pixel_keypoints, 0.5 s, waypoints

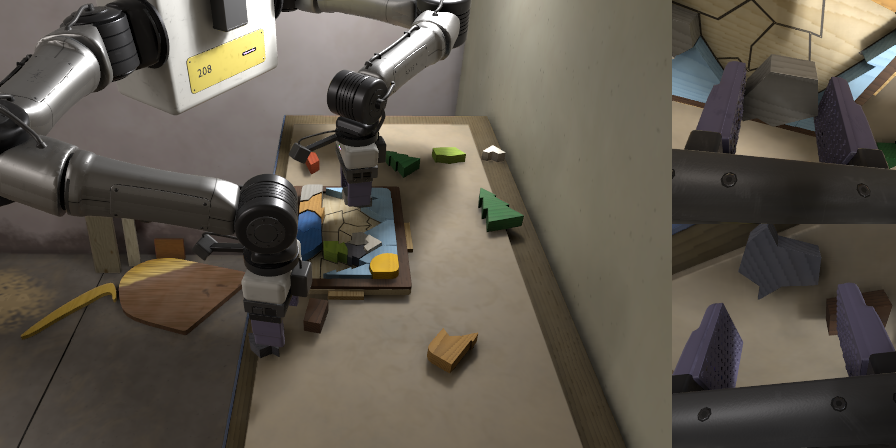R -80 126 789, 1 80 60, 19 -59 78, 66. L 34 -61 1008, 0 80 61, -19 -60 78, 49. Base. Camera 653, 0 -79 -61

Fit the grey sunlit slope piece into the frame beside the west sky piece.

L519370511514445508519474513 B500500500
